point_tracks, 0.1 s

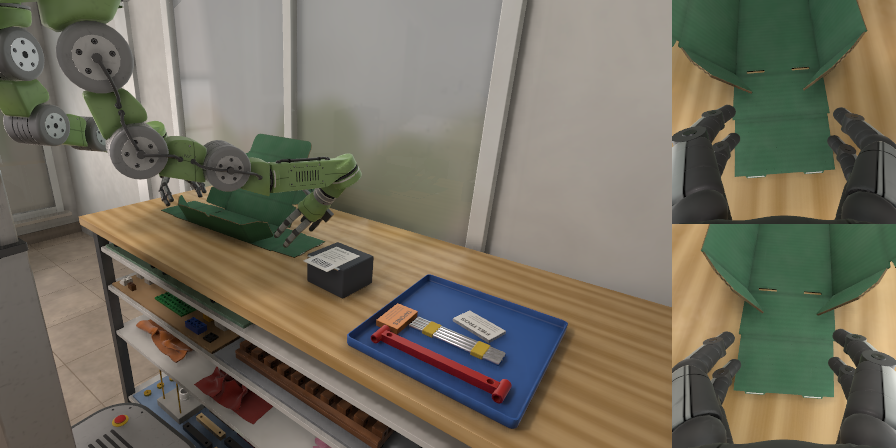R -115 19 1223, -53 61 59, 50 -33 80, 110, tips 19 -63 147, 18 63 147, -18 63 147, -18 -62 147. L -529 -98 1492, 46 88 -7, -65 29 -70, 110, tips 19 63 147, 18 -63 147, -18 -62 147, -18 63 146. Base. Camera 508, 3 -93 -36
0: (316.0, 203.3, 1.152)
1: (281.3, 237.9, 1.171)
2: (307.5, 222.2, 1.274)
3: (0.019, -0.063, 0.147)
4: (0.018, 0.063, 0.147)
5: (-0.018, 0.063, 0.147)
6: (-0.018, -0.062, 0.147)
10: (169.8, 165.3, 1.500)
11: (167.6, 199.7, 1.447)
12: (200.8, 190.8, 1.538)
13: (0.019, 0.063, 0.147)
14: (0.018, -0.063, 0.147)
15: (-0.018, -0.062, 0.147)
16: (-0.018, 0.063, 0.146)
base: (0.000, 0.000, 0.000)

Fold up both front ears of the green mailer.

0: (313.0, 204.0, 1.163)
1: (280.2, 239.7, 1.183)
2: (308.7, 225.8, 1.284)
3: (0.019, -0.064, 0.147)
6: (-0.018, -0.063, 0.147)
10: (173.3, 167.2, 1.498)
11: (171.1, 202.6, 1.450)
12: (202.8, 193.9, 1.548)
15: (-0.018, -0.063, 0.147)
16: (-0.018, 0.063, 0.147)
